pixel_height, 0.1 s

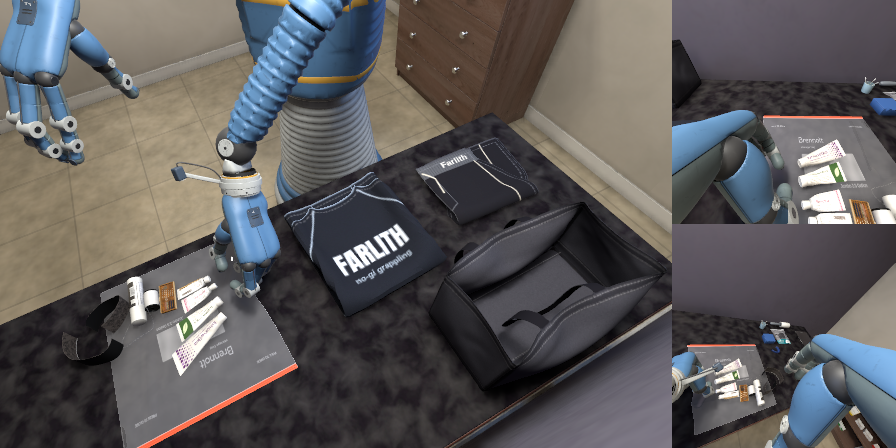R -476 449 566, 0 100 0, -31 0 -95, 154, tips 26 -17 196, 37 167 199, 7 168 200, -22 168 194. L -303 786 393, -50 85 -19, -63 -20 75, 15, tips 29 -46 176, 31 -104 179, 11 -70 120, -18 -65 106. Camera 854, -5 83 56, 100 6 0

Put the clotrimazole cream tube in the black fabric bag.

R100118405500500500500 L222286046500500500496t500498500i500503500m500500500r500500500
